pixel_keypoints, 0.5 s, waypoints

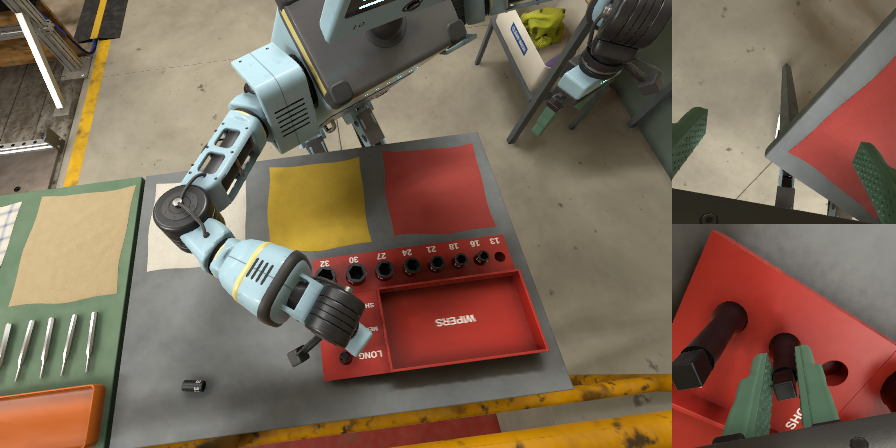R 12 218 684, 6 40 91, -78 -55 30, 18. L 468 -227 705, 5 41 91, -84 52 -18, 110. Base. Camera 775, -6 -41 -91

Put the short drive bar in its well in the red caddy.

R502645477515670478495645484 L758265500 B500500500
